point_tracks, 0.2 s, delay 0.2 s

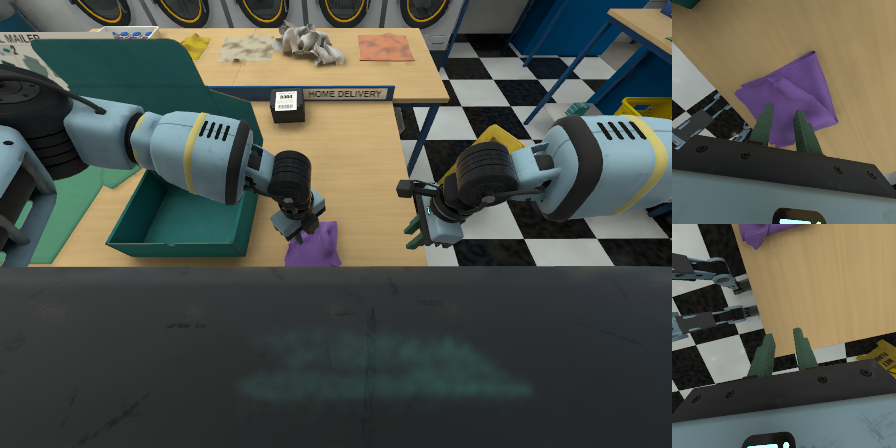R 169 30 501, -22 48 85, 2 -86 50, 27. L -79 26 563, -1 50 87, 70 -62 36, 29. Base. Head 0 60. Camera 561, 0 -50 -87
0: (444.4, 207.4, 0.399)
1: (412.0, 246.2, 0.489)
2: (409.0, 227.4, 0.512)
10: (297.0, 206.7, 0.459)
11: (310.8, 227.4, 0.572)
12: (296.3, 239.8, 0.554)
base: (0.000, 0.000, 0.000)
head: (-0.001, 1.049)

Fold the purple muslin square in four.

0: (444.1, 207.3, 0.399)
1: (411.8, 246.1, 0.489)
2: (408.8, 227.4, 0.513)
10: (295.8, 210.8, 0.465)
11: (309.1, 230.0, 0.579)
12: (295.8, 243.3, 0.560)
